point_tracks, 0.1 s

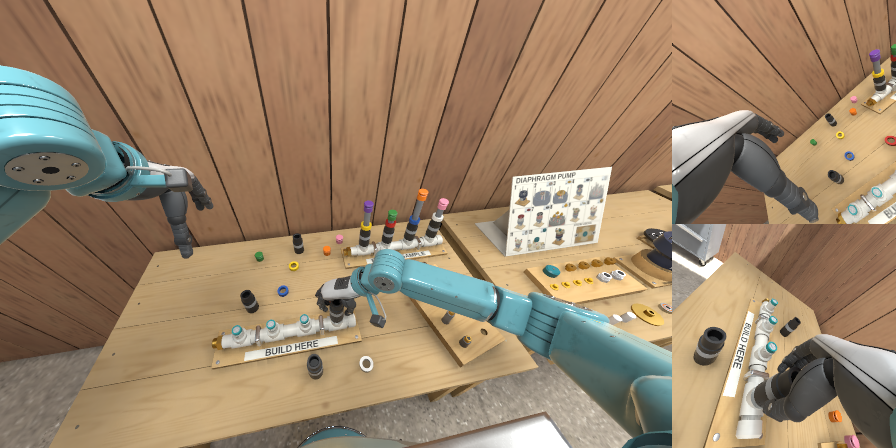R 1 228 601, 1 73 68, -96 -19 22, 45, tips 15 17 125, 22 77 126, 4 77 125. L -239 1 385, 0 73 68, 17 67 -72, 96, tips 15 12 123, 21 -106 124, 4 -106 125. Base. Camera 701, 0 -73 -68
0: (335.2, 283.4, 0.519)
1: (347.1, 311.3, 0.594)
2: (324.1, 304.6, 0.608)
3: (0.015, 0.017, 0.125)
4: (0.022, 0.077, 0.126)
5: (0.004, 0.077, 0.125)
10: (158.2, 158.6, 0.303)
11: (185.2, 249.0, 0.343)
12: (204.1, 203.1, 0.427)
13: (0.015, 0.012, 0.123)
14: (0.021, -0.106, 0.124)
15: (0.004, -0.106, 0.125)
base: (0.000, 0.000, 0.000)

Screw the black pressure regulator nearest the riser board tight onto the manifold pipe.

0: (335.4, 282.5, 0.520)
1: (347.6, 305.9, 0.604)
2: (323.6, 308.3, 0.599)
10: (158.0, 158.6, 0.303)
11: (185.1, 249.0, 0.343)
12: (204.0, 203.1, 0.427)
